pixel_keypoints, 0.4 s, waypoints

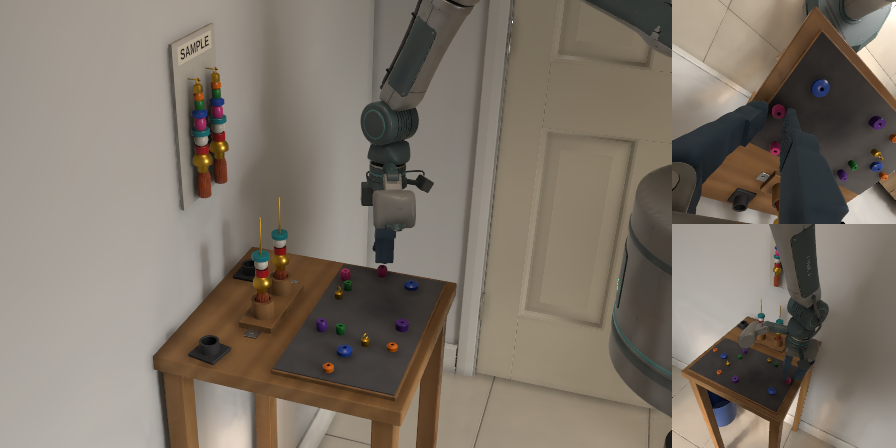R 87 57 1552, -2 94 35, 2 35 -94, 22. Base. Camera 1609, 1 -89 -45

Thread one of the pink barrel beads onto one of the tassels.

R549456502546543502548556502 B500500500
